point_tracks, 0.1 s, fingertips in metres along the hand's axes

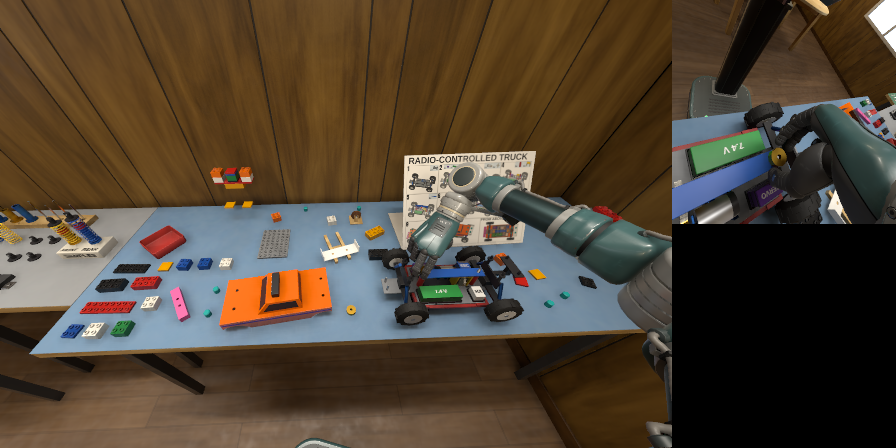R 224 109 556, -3 75 66, -71 44 -54, 29, tips 15 25 124, 24 69 125, 6 69 125, -10 40 66, -21 39 60. Base. Camera 1392, 0 -74 -67
0: (441.9, 231.9, 0.477)
1: (429.9, 261.7, 0.569)
2: (420.1, 272.6, 0.542)
3 thumb: (0.015, 0.025, 0.124)
4 index: (0.024, 0.069, 0.125)
5 middle: (0.006, 0.069, 0.125)
6 ring: (-0.010, 0.040, 0.066)
7 little: (-0.021, 0.039, 0.060)
base: (0.000, 0.000, 0.000)

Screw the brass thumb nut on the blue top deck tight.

0: (440.2, 232.0, 0.479)
1: (425.5, 260.0, 0.575)
2: (424.3, 274.8, 0.540)
